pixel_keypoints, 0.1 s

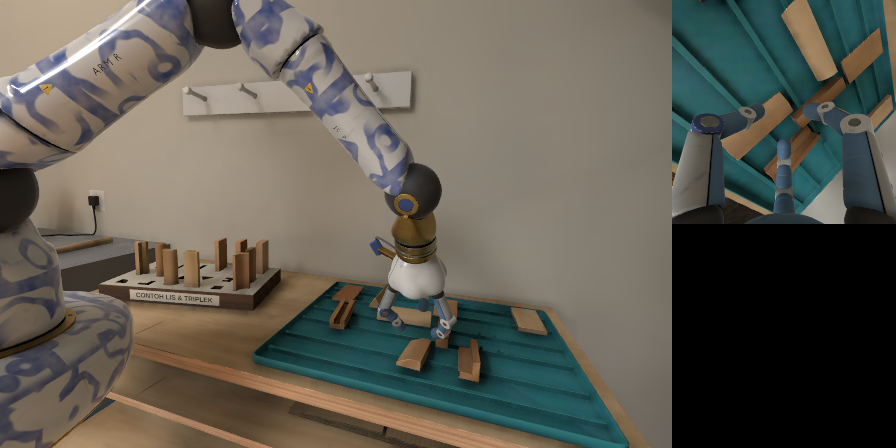R 145 165 578, 17 83 53, 98 -22 3, 51, tips 0 -34 147, 29 17 147, -29 17 147. Base. Camera 314, 3 -99 -15

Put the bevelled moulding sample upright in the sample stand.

R579570505t500500500i500500500m500500500
